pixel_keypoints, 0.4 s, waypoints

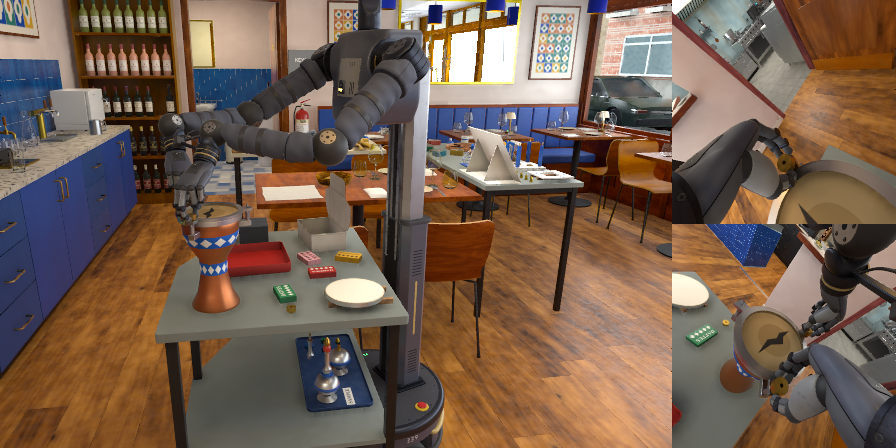R -425 -75 1476, 0 96 29, 42 27 -87, 24, tips 16 27 124, 25 66 126, 6 65 125, -10 41 58, -22 41 52. L -373 -24 1315, -1 95 30, 36 -27 89, 23, tips 14 -28 124, 24 -65 125, 6 -67 125, -9 -41 58, -22 -41 52. Base. Camera 666, 0 -95 -30

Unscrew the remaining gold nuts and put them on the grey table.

R350398501358457505349463498t500496500i499505500m500505500r500500499l501500500 L352416500365483494345487506t500502500i500496500m500497500r500500502l501500501 B500500500
